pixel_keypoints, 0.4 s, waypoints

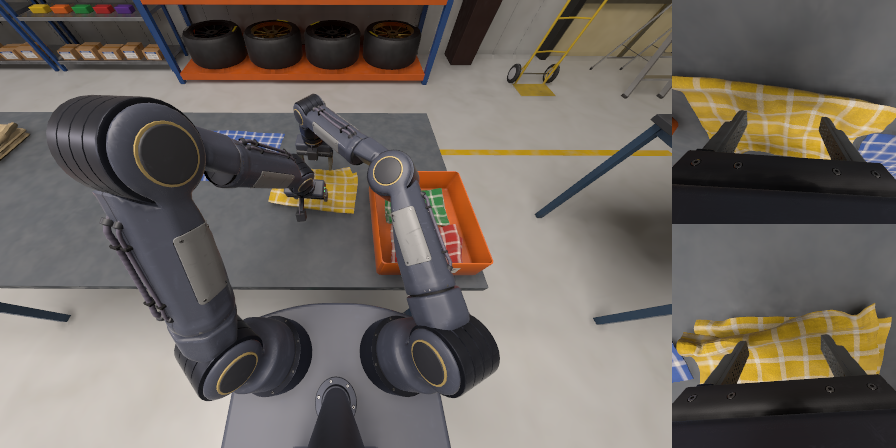R -70 -212 809, 0 42 91, 100 8 -4, 88. L -83 -89 735, 5 12 99, -99 -8 6, 88. Base. Head 0 58. Camera 1451, 0 -53 -85

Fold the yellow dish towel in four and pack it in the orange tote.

R477387536465420531494423531 L467452539458464532489467533 B500500500 E500500
